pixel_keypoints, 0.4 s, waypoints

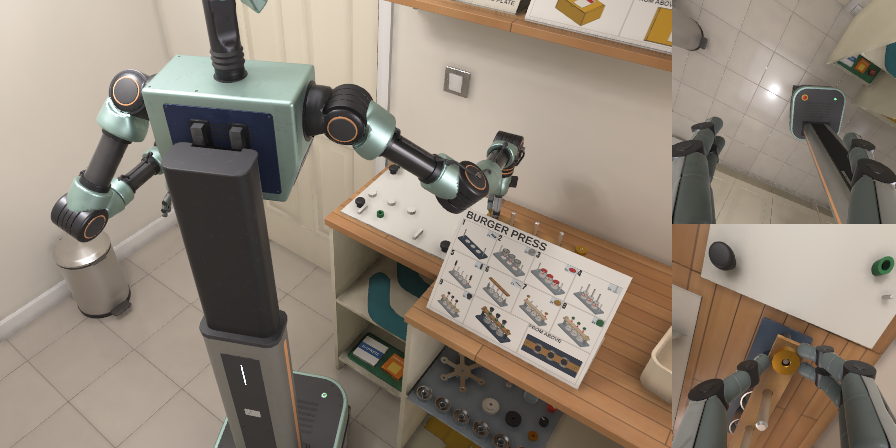R 471 -37 1670, 3 75 67, 20 -66 73, 30, tips 0 -24 145, 12 23 146, -12 23 147. L -440 -31 1678, 3 75 66, 98 12 -18, 126, tips 0 75 145, 12 -74 147, -12 -74 147. Base. Camera 1203, -3 -75 -66

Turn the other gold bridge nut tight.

R662432500662485504651475497t500500500i500500500m500500500 L345435500 B500500500
